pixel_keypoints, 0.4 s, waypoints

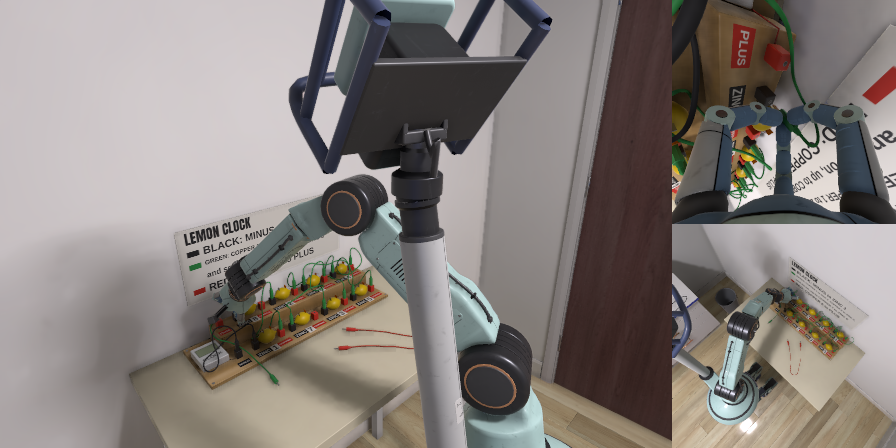R -293 232 1132, -33 42 85, -34 -89 30, 8, tips 0 -11 131, 11 6 132, -11 6 133. Base. Camera 697, -4 -94 -34

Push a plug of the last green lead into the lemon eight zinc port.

R404606509400627509398617507t499500500i485496489m516499489 B500500500
